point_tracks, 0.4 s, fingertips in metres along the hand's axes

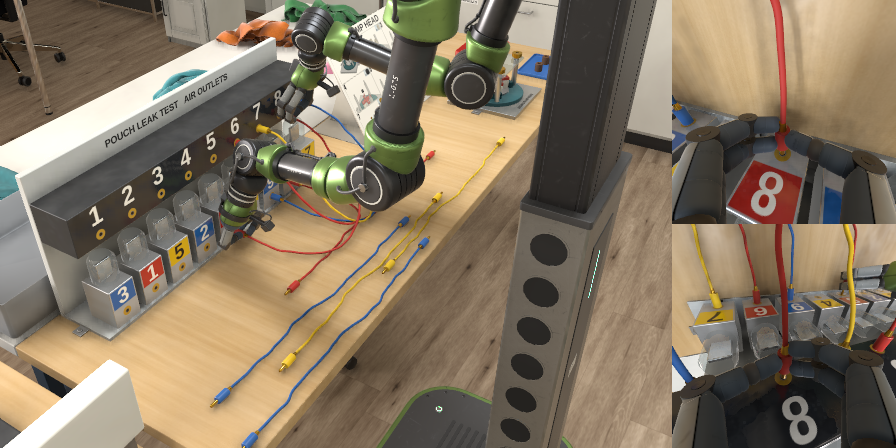R -106 -240 1656, -39 82 43, -41 26 -87, 5, tips 0 -10 126, 12 12 130, -12 12 131. L -208 26 1592, -5 48 87, -58 70 -42, 4, tips 0 9 125, 12 -11 131, -12 -13 131. Base. Camera 971, -2 -81 -58
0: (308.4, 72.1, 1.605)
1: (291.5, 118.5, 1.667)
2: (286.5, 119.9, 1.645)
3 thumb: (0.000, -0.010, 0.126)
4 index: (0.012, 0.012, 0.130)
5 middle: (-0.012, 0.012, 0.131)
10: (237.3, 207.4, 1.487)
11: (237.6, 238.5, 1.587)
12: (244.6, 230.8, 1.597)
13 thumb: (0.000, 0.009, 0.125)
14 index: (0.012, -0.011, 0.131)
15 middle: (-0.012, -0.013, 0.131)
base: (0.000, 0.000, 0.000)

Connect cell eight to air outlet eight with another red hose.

0: (305.8, 71.2, 1.608)
1: (288.4, 117.6, 1.668)
2: (284.4, 118.8, 1.651)
3 thumb: (0.000, 0.008, 0.112)
4 index: (0.012, -0.006, 0.118)
5 middle: (-0.012, -0.007, 0.118)
10: (234.9, 206.1, 1.490)
11: (235.9, 236.6, 1.590)
12: (241.7, 230.2, 1.599)
13 thumb: (0.000, -0.011, 0.108)
14 index: (0.012, 0.010, 0.116)
15 middle: (-0.012, 0.009, 0.115)
